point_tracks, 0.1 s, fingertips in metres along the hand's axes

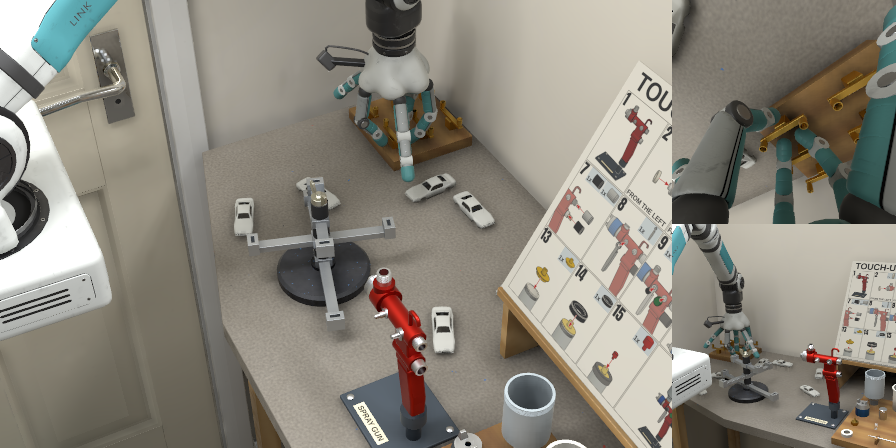R 87 -134 1645, 4 75 66, 91 -30 29, 25, tips 0 -20 147, 113 -37 129, 12 16 147, -12 17 147, -112 -36 130. Base. Camera 1030, -4 -75 -66
0: (393.3, 62.8, 1.566)
1: (380.1, 136.3, 1.639)
2: (407.7, 127.6, 1.652)
3 thumb: (0.000, -0.020, 0.147)
4 index: (0.113, -0.037, 0.129)
5 middle: (0.012, 0.016, 0.147)
6 ring: (-0.012, 0.017, 0.147)
7 little: (-0.112, -0.036, 0.130)
base: (0.000, 0.000, 0.000)

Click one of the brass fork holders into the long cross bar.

0: (393.6, 65.9, 1.570)
1: (380.4, 139.0, 1.642)
2: (408.1, 130.3, 1.655)
3 thumb: (0.000, -0.021, 0.147)
5 middle: (0.012, 0.017, 0.147)
6 ring: (-0.013, 0.017, 0.147)
7 little: (-0.113, -0.037, 0.129)
